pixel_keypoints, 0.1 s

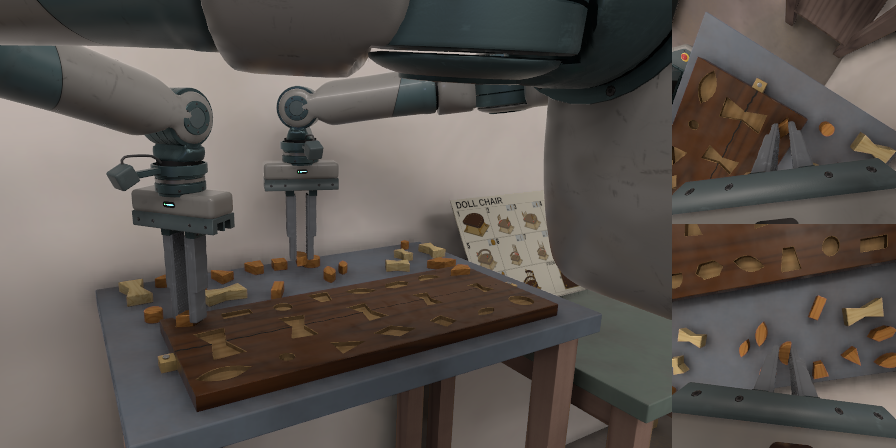R -63 52 949, -1 97 24, -98 4 -17, 19. L -200 117 707, -1 97 24, -92 -10 39, 17. Base. Camera 318, 0 -97 -23

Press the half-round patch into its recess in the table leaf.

R463432498471528497456529499 L348507503346631499363636504 B500500500
